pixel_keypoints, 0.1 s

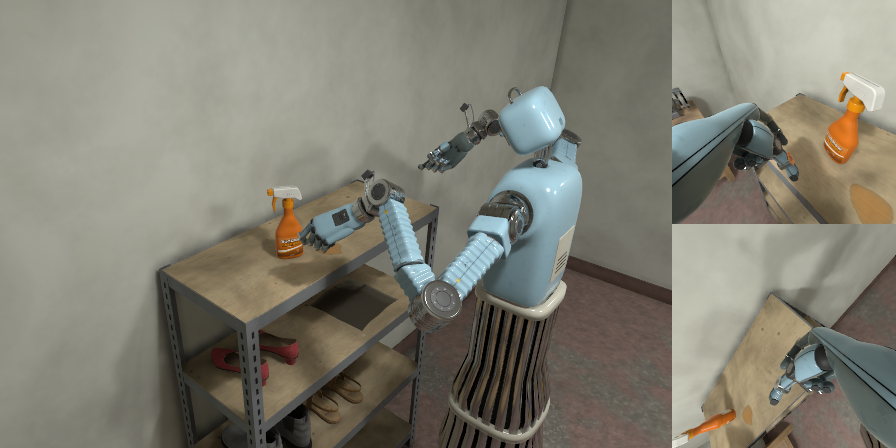R 303 -211 1812, -78 36 -52, -35 43 83, 24, tips 17 53 128, 16 118 127, 7 69 82, -9 63 71, -20 61 62. L -41 38 1435, -3 43 90, 95 -26 15, 24, tips 17 -53 128, 16 -118 127, 7 -70 81, -9 -63 71, -21 -60 62. Camera 2027, 1 -89 -46

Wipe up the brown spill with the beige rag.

R616407501593414503589424497t499505500i500501500m500499500r499500500l501500500 L487503499495531496482536499t499494499i500500500m500501500r499500500l501500500
